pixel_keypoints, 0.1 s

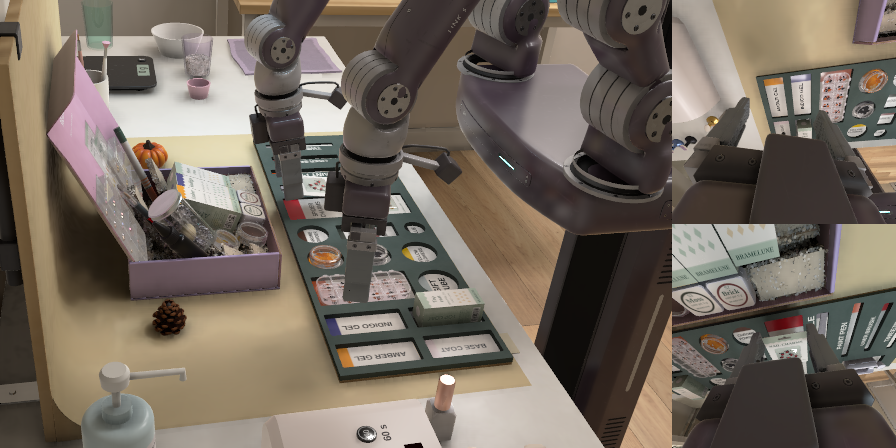R -72 -68 1263, 7 82 57, -24 -54 81, 61. L 27 49 966, -8 85 52, 7 -51 86, 94. Base. Camera 674, 9 -85 -52

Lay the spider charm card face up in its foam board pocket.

R445343508461464509451428506 L532427500 B500500500
